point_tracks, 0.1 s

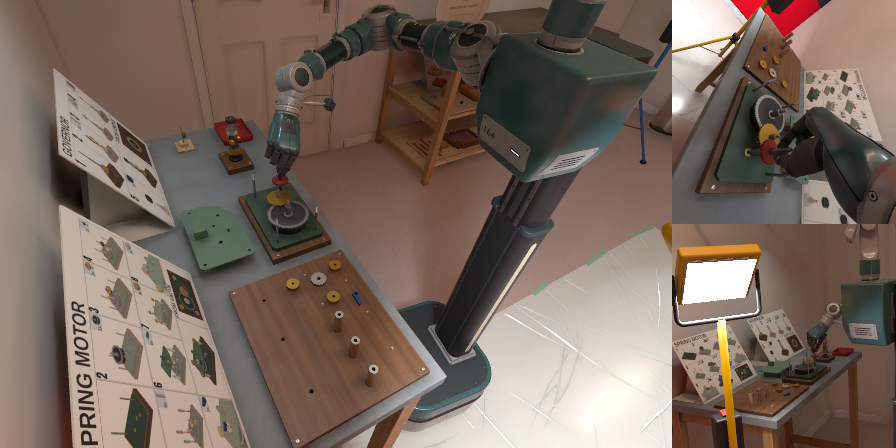R -140 -132 931, -38 72 58, 20 68 -71, 0, tips 16 38 123, 16 54 125, 6 45 63, -10 43 56, -22 42 51. Base. Camera 671, 7 -72 -70
0: (294.3, 128.9, 0.861)
1: (278.9, 168.2, 0.938)
2: (279.7, 172.8, 0.924)
3: (0.016, 0.038, 0.123)
4: (0.016, 0.054, 0.125)
5: (0.006, 0.045, 0.063)
6: (-0.010, 0.043, 0.056)
7: (-0.022, 0.042, 0.051)
base: (0.000, 0.000, 0.000)

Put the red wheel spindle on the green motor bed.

0: (294.6, 130.6, 0.864)
1: (279.2, 169.7, 0.941)
2: (279.9, 174.3, 0.926)
3: (0.018, 0.052, 0.118)
4: (0.018, 0.042, 0.119)
7: (-0.021, 0.042, 0.051)
